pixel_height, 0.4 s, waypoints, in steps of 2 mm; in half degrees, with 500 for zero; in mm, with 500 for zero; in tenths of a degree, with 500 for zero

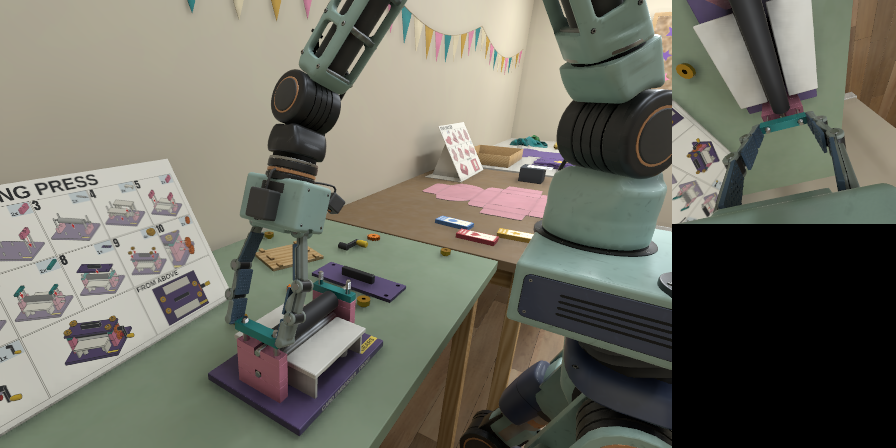R -89 281 432, -19 94 -29, 83 -1 -56, 75. Base. Camera 1203, 1 33 95, 100 -3 0

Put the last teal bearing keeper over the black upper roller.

R260318461500500501490 B500500500
